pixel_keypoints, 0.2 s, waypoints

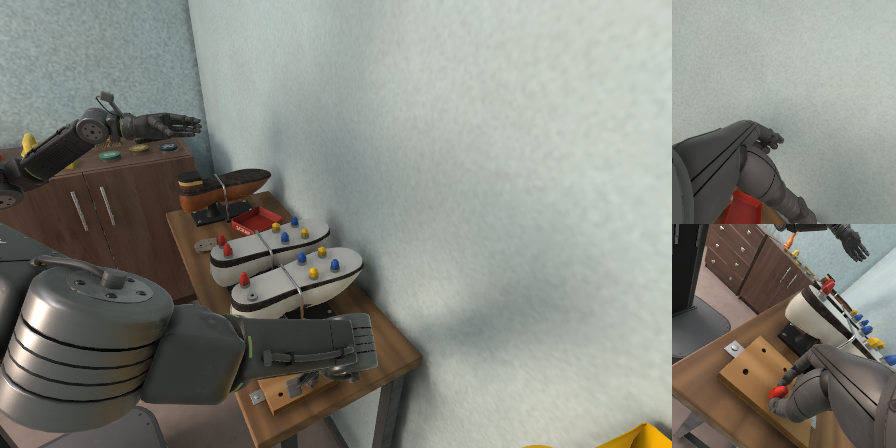R -51 262 635, -3 85 53, -52 -47 71, 6, tips 13 26 105, 13 52 106, 5 36 63, -8 34 55, -18 33 50. L -377 -239 912, 92 29 -24, -36 46 -81, 81, tips 13 10 103, 18 -89 104, 3 -89 105, -11 -90 102, -24 -88 86. Base. Camera 592, 3 -85 -53

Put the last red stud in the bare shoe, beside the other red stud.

R469629468472713474466700468t501509497i502490496m500500497r500500498l500500498 L310339500333363500361347500 B500500500
